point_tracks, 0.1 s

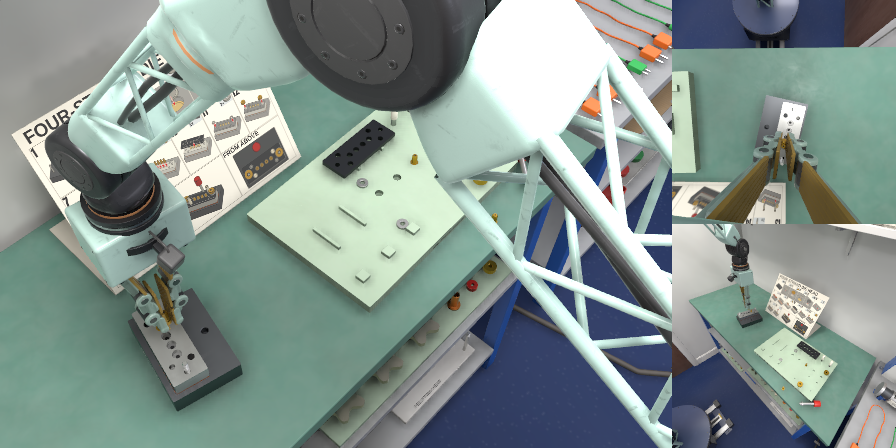R -239 123 1055, 1 61 79, -78 50 -37, 8. Camera 1041, 0 -61 -79
0: (145.8, 262.3, 0.959)
1: (172.6, 305.4, 1.060)
2: (155.0, 316.4, 1.049)

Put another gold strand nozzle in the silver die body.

0: (143.2, 266.0, 0.963)
1: (166.1, 310.5, 1.062)
2: (153.7, 318.2, 1.055)
